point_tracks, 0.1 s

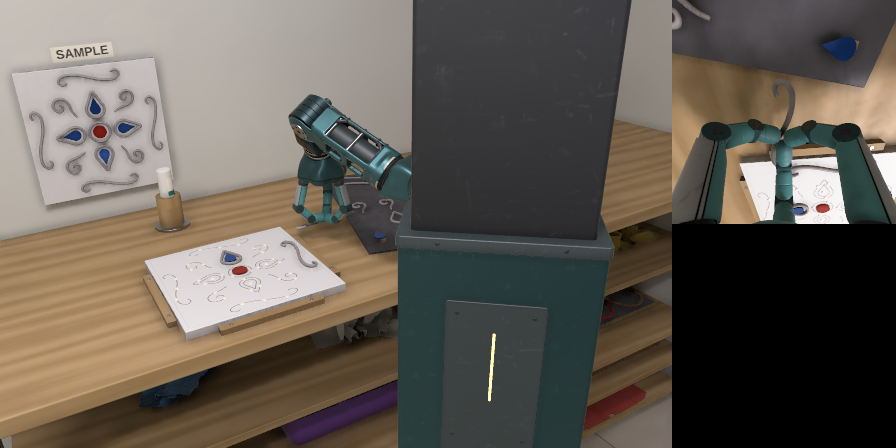R -22 -4 1227, 5 91 42, -13 42 -90, 4, tips 0 -13 137, 8 5 135, -7 4 134. Base. Camera 538, -4 -91 -41
0: (320.7, 164.3, 1.177)
1: (324.9, 218.7, 1.238)
2: (323.2, 223.6, 1.217)
3: (0.000, -0.013, 0.137)
4: (0.008, 0.005, 0.135)
5: (-0.007, 0.004, 0.134)
base: (0.000, 0.000, 0.000)

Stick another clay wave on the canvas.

0: (307.8, 175.8, 1.125)
1: (312.6, 232.6, 1.183)
2: (311.4, 237.1, 1.165)
3: (0.000, -0.008, 0.134)
4: (0.005, 0.003, 0.133)
5: (-0.006, 0.004, 0.134)
